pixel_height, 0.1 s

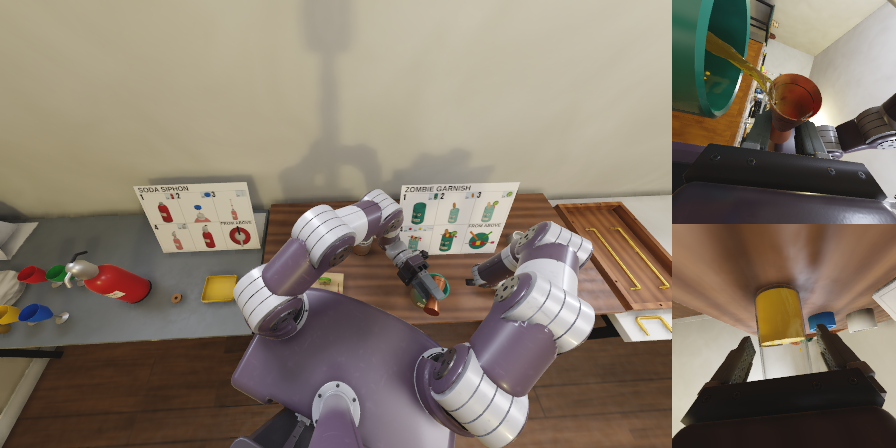R 634 797 253, 80 59 8, -11 0 99, 86. L 280 651 163, 46 -9 -88, 9 -98 15, 33. Base. Camera 856, 0 84 54, 100 0 0

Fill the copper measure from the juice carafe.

R511282060 L435295211490500504490 B500500500
